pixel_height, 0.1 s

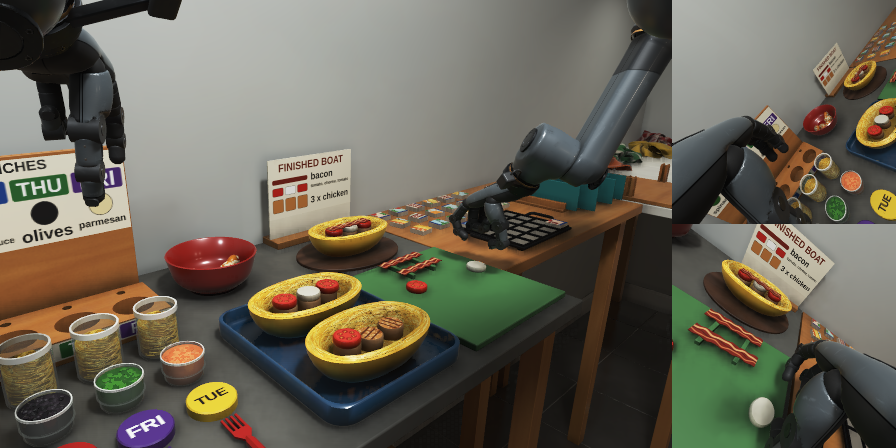R 275 330 895, 0 100 0, -53 0 85, 28, tips 17 16 108, 27 77 109, 6 44 75, -13 40 67. L -214 93 446, -6 98 16, 29 17 -94, 75, tips 17 -1 124, 28 -93 125, 6 -92 125, -13 -40 66. Base. Camera 392, 0 31 95, 100 -1 0

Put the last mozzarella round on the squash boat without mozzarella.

R477249049500500500501t500500500i500500500m500500500r500500500 L097166299500500500499t500500500i500500500m500500500r500500500 B500500500
